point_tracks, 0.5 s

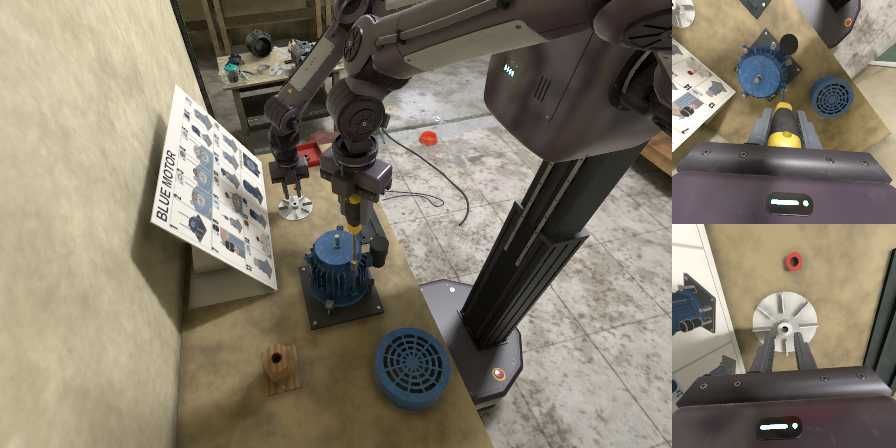R -135 -94 1097, 2 67 75, 97 -19 14, 26. L 35 -21 635, 4 65 76, 80 43 -42, 32. Base. Camera 821, -3 -66 -75
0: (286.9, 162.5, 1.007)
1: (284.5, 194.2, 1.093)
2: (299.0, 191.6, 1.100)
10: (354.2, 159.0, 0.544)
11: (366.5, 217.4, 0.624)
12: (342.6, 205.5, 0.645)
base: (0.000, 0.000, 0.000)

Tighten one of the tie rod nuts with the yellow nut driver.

0: (286.7, 162.6, 1.007)
1: (284.3, 194.3, 1.093)
2: (298.9, 191.7, 1.100)
10: (355.3, 160.9, 0.545)
11: (357.2, 217.1, 0.629)
12: (353.2, 209.5, 0.641)
